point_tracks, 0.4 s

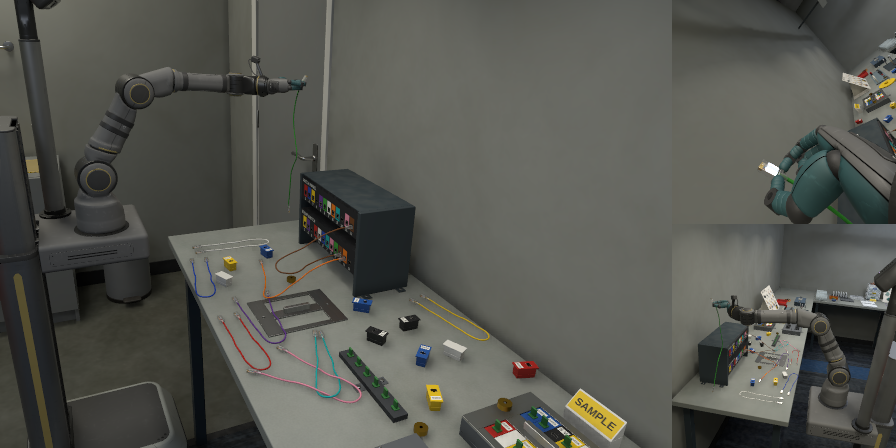R -100 -444 1670, 85 -17 50, 53 35 -77, 3, tips 15 27 91, 15 47 92, 6 38 53. Base. Camera 706, 5 -93 -36
0: (268.7, 83.6, 1.610)
1: (301.7, 81.8, 1.679)
2: (305.1, 82.9, 1.661)
3: (0.015, 0.027, 0.091)
4: (0.015, 0.047, 0.092)
5: (0.006, 0.038, 0.053)
base: (0.000, 0.000, 0.000)

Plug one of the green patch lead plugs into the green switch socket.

0: (256.2, 83.7, 1.576)
1: (290.5, 82.7, 1.645)
2: (293.5, 83.6, 1.629)
3: (0.016, 0.035, 0.088)
4: (0.016, 0.039, 0.087)
5: (0.006, 0.037, 0.053)
